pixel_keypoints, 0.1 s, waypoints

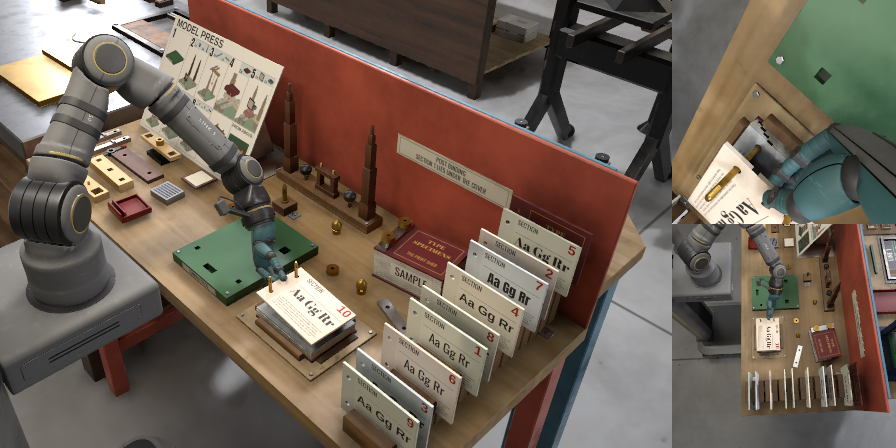R -98 101 1233, 56 56 -60, -14 79 60, 0, tips 13 33 104, 18 44 105, 3 44 105. Base. Camera 1765, 3 -80 -60

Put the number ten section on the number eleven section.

R414529503446580504445592504t503532482i498478487m501491495 B500500500
